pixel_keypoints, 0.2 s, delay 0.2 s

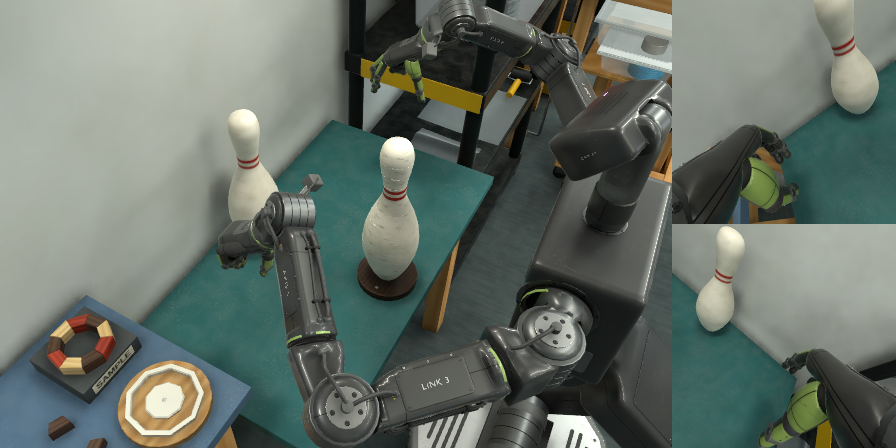R 137 -293 1360, 2 68 73, -91 -30 30, 92, tips 15 -7 125, 24 100 126, 6 100 125, -10 40 66, -22 39 59. L -151 73 1107, 1 68 73, 88 34 -33, 34, tips 15 -22 124, 23 -71 125, 7 -72 125, -10 -40 66, -22 -39 60. Base. Camera 1128, -1 -68 -74

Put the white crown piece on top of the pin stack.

R564229499586311499536292500t500500500i500500500r500500500l500500500 L407491500429569499402550501t500500500i500500500m500500500r500500499l500500500 B500500500
